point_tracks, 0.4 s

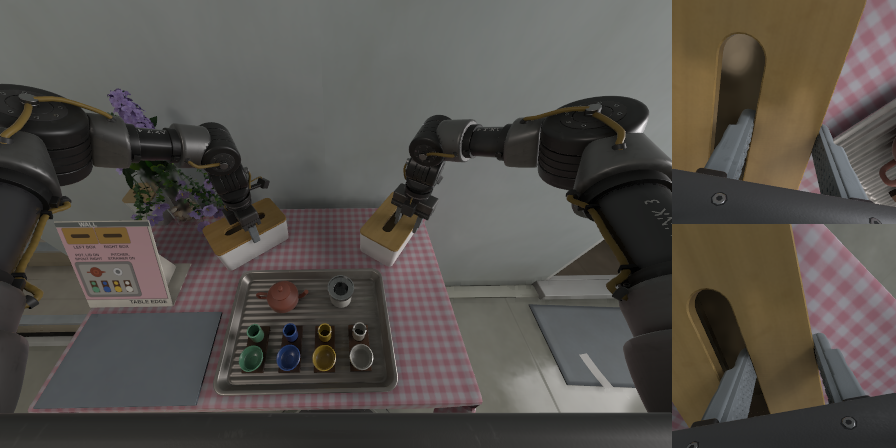R 213 0 743, 0 65 76, 80 45 -39, 48. L -249 24 724, 0 65 76, 62 60 -51, 48. Base. Head 0 50. Camera 671, 0 -64 -77
0: (415.4, 193.7, 0.652)
1: (395.5, 218.1, 0.756)
2: (416.1, 228.2, 0.730)
10: (238.3, 202.2, 0.632)
11: (255.7, 238.5, 0.706)
12: (245.4, 224.3, 0.741)
base: (0.000, 0.000, 0.000)
head: (0.000, 0.871)

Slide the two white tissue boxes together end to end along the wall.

0: (399.0, 190.0, 0.660)
1: (384.2, 213.8, 0.767)
2: (398.2, 225.0, 0.738)
10: (249.1, 195.7, 0.646)
11: (262.7, 231.5, 0.721)
12: (257.2, 218.3, 0.754)
head: (0.001, 0.872)
